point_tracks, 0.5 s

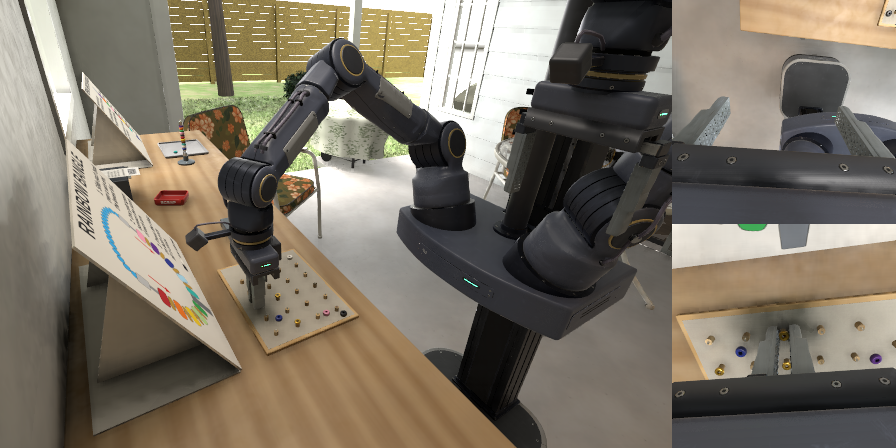R -143 134 671, -5 88 47, -53 -42 74, 10. L 254 -27 419, -5 88 47, -53 -42 74, 110. Base. Camera 466, 5 -88 -47
0: (251.5, 240.2, 0.614)
1: (258.7, 302.3, 0.660)
2: (252.5, 292.6, 0.682)
10: (600.6, 87.3, 0.363)
11: (509.6, 180.0, 0.467)
12: (623.4, 223.7, 0.372)
base: (0.000, 0.000, 0.000)

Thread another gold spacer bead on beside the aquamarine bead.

0: (249.5, 223.3, 0.610)
1: (255.8, 285.2, 0.660)
2: (251.7, 279.2, 0.675)
10: (600.6, 87.3, 0.363)
11: (509.6, 180.2, 0.467)
12: (623.5, 223.8, 0.371)
